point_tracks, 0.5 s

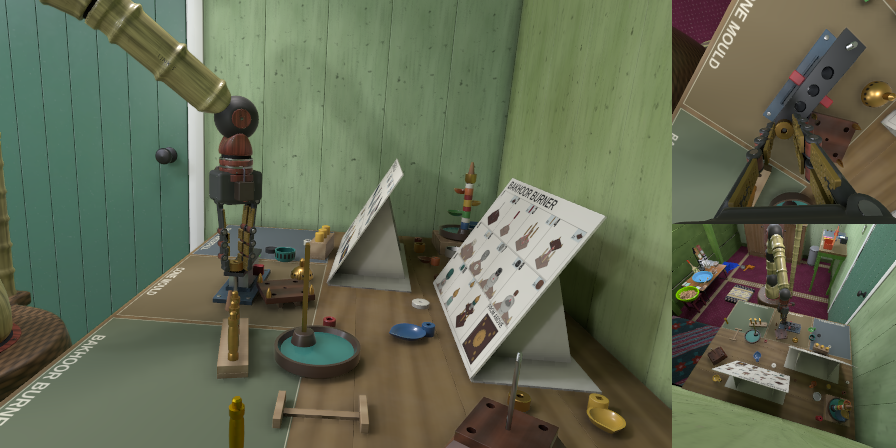R -202 71 931, -6 97 22, 80 -9 60, 27. Base. Camera 374, 6 -97 -22
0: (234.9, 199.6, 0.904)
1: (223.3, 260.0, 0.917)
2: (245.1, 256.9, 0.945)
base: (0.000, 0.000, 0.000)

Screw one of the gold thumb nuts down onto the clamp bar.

0: (234.9, 200.0, 0.904)
1: (222.8, 256.1, 0.944)
2: (245.9, 261.6, 0.918)
